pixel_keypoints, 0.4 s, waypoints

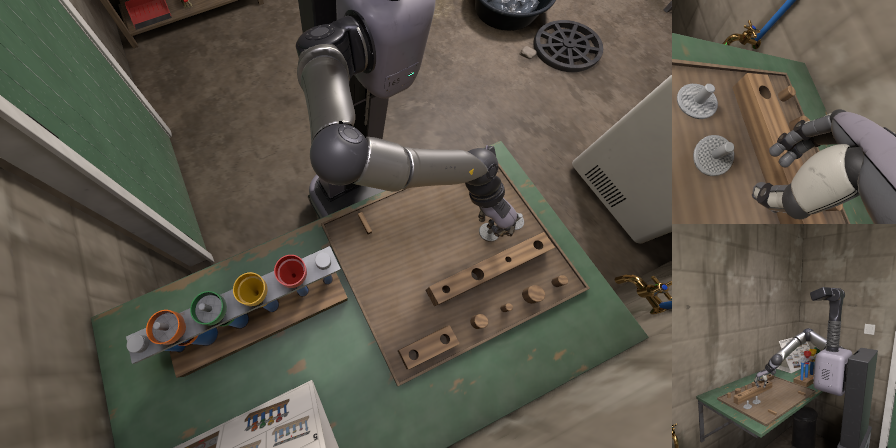R 358 -1 803, 2 35 94, 80 56 -23, 26, tips 13 20 104, 19 59 106, 5 59 105, -8 34 55. Base. Camera 869, -3 -36 -93

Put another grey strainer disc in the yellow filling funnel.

R685467543652490537672506537t500499500i500501500m500500500r500500500 B500500500
